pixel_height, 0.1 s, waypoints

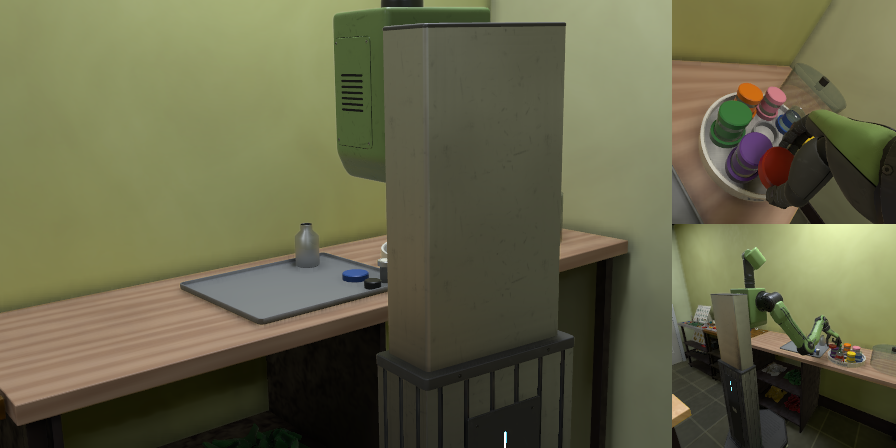R 208 369 1758, 0 100 0, 49 0 87, 53, tips 15 13 124, 24 81 125, 6 81 125, -10 42 56. Base. Camera 496, -1 21 98, 100 3 0

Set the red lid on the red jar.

R440218129500510499486t501523496i499489498m500489498r500500500 B500500500
